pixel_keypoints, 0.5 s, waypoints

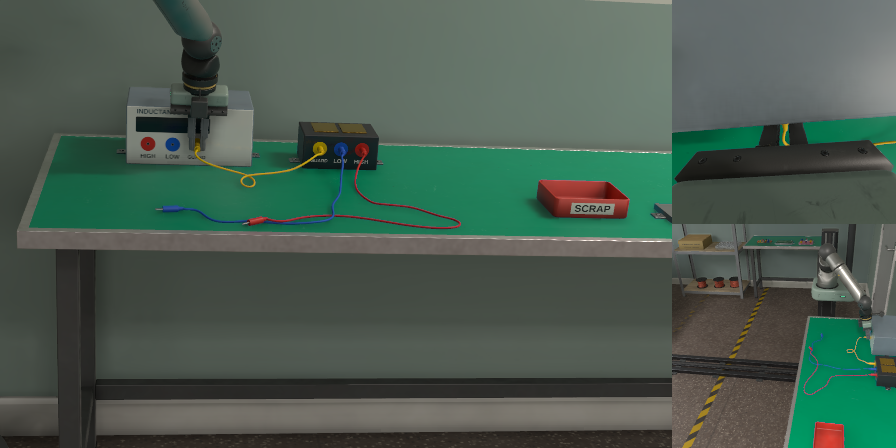R -278 -162 2250, -10 86 50, 99 3 15, 11. Base. Camera 666, 7 -94 -33

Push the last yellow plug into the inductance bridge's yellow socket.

R364295503357376504366377503 B500500500
